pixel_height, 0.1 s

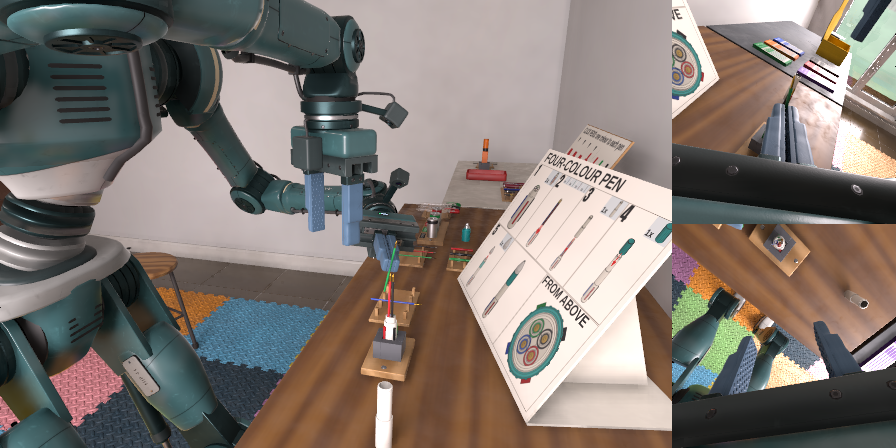R -5 167 554, 1 100 0, 60 0 -80, 60. L 78 248 649, 4 21 -98, -99 -15 -8, 2. Base. Camera 377, 0 28 96, 100 1 0

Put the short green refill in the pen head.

R332227211 L389268126483503485498
